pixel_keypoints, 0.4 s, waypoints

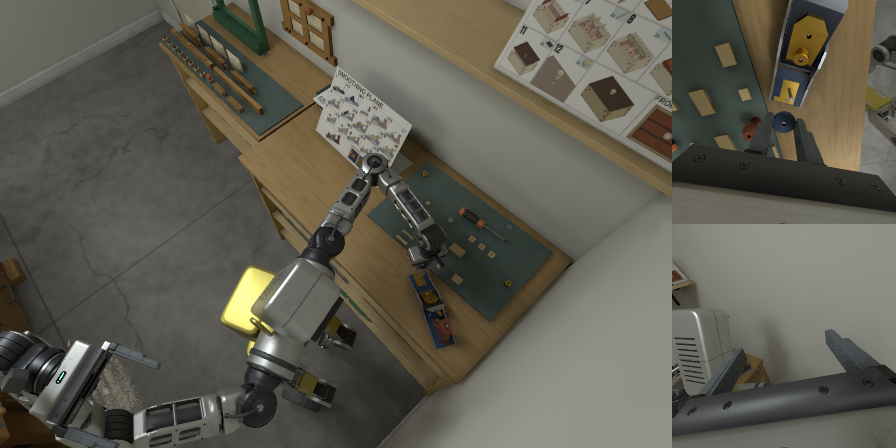R -321 281 601, 93 36 1, -31 82 -48, 110. L 290 133 1273, 7 45 89, -96 28 -7, 30. Base. Camera 1321, -7 -46 -88

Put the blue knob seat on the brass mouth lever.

R225725500 L589542507578565506590561506 B500500500
